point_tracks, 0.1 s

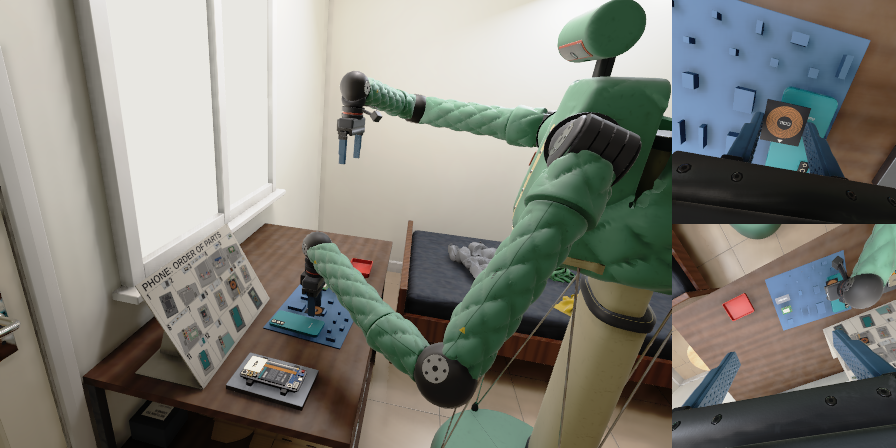R 43 -211 1158, -6 93 36, -41 31 -86, 110. L -66 259 1142, -6 93 36, -30 33 -90, 47. Camera 720, 6 -93 -36
0: (351.6, 116.7, 1.115)
1: (356.1, 153.2, 1.214)
2: (340.7, 159.4, 1.102)
10: (315.2, 272.3, 1.099)
11: (309.8, 312.2, 1.112)
12: (317.4, 300.8, 1.172)

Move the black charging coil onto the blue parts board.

0: (351.7, 116.7, 1.114)
1: (356.2, 153.2, 1.214)
2: (340.7, 159.3, 1.102)
10: (320.4, 269.6, 1.139)
11: (315.7, 306.7, 1.160)
12: (321.2, 298.5, 1.205)
